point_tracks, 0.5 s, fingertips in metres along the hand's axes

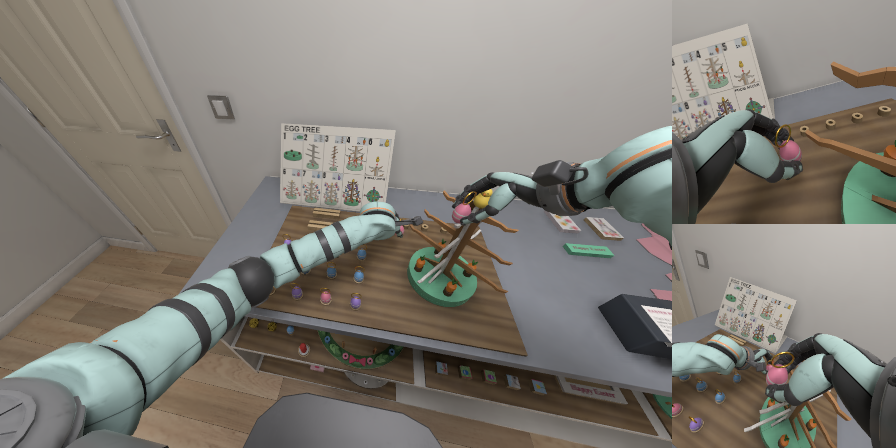R 224 -20 391, -50 55 66, 16 -70 70, 23, tips 12 22 105, 20 57 106, 6 57 105. L 188 18 670, 52 56 64, 6 72 -69, 23, tips 13 -21 104, 20 -57 105, 6 -57 105. Base. Head 10 41. Camera 584, -1 -71 -70
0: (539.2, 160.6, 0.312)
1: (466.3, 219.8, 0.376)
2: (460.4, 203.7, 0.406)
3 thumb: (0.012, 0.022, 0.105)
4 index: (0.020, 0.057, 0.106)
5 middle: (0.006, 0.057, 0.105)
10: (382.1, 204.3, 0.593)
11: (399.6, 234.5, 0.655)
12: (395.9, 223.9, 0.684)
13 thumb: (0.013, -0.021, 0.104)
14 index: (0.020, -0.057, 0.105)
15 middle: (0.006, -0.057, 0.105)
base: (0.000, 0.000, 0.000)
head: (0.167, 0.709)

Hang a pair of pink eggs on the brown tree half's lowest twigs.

0: (620.5, 206.7, 0.300)
1: (534.9, 261.6, 0.365)
2: (525.5, 248.5, 0.385)
3 thumb: (0.013, 0.026, 0.104)
4 index: (0.020, 0.055, 0.105)
5 middle: (0.006, 0.055, 0.105)
10: (390.9, 205.9, 0.597)
11: (406.4, 233.0, 0.667)
12: (403.5, 226.1, 0.686)
13 thumb: (0.013, -0.025, 0.104)
14 index: (0.020, -0.055, 0.105)
15 middle: (0.006, -0.055, 0.104)
